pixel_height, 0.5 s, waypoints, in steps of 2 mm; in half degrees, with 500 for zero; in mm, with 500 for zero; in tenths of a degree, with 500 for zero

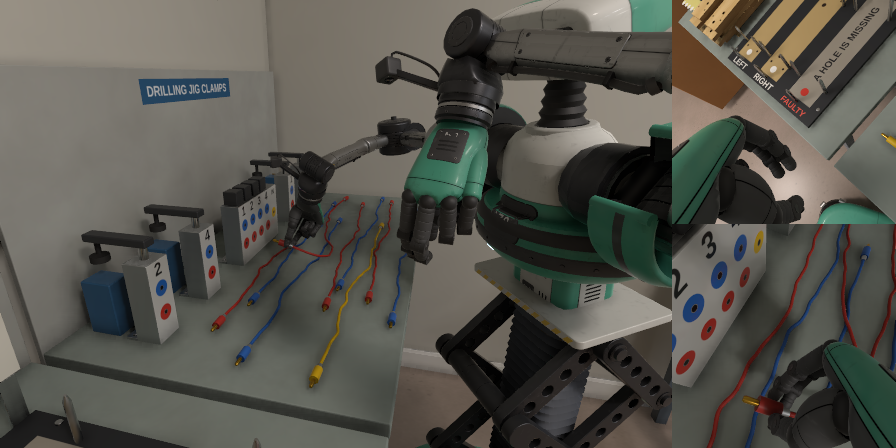R -121 390 910, -43 86 -26, 19 37 91, 8, tips 14 34 124, 24 57 126, 8 57 125, -10 43 56, -22 42 51. L 106 184 432, 8 96 26, 50 -27 82, 24, tips 15 -27 124, 24 -67 125, 7 -67 125, -10 -41 66, -21 -39 60. Base. Camera 1310, 0 35 94, 100 0 0

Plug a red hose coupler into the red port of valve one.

R272244452498505500492t504529488i497484493m497487494r500500500l500500500 L424240563500500500501t500500500i500500500m500500500r500500500l499500500 B500500500
